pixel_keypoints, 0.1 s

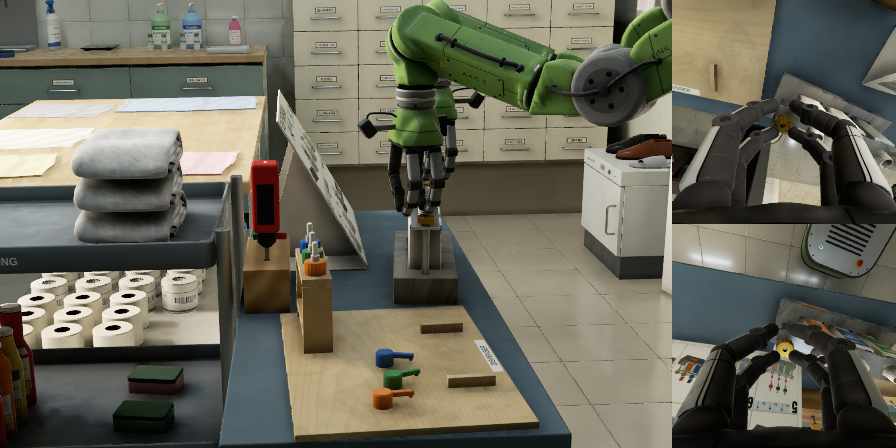R 173 -95 1756, 1 97 25, 24 24 -94, 10, tips 19 -13 146, 18 13 147, -18 13 147, -18 -13 146. L 121 -31 1516, 1 97 26, -30 -24 92, 10, tips 18 13 147, 18 -13 147, -18 -13 146, -18 13 146. Base. Camera 519, -1 -97 -26

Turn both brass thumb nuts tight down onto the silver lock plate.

R596322500592420502598426499t500500500i500501500m500500500r500500500 L578357500t500501500i500500500m500499500r500500500 B500500500
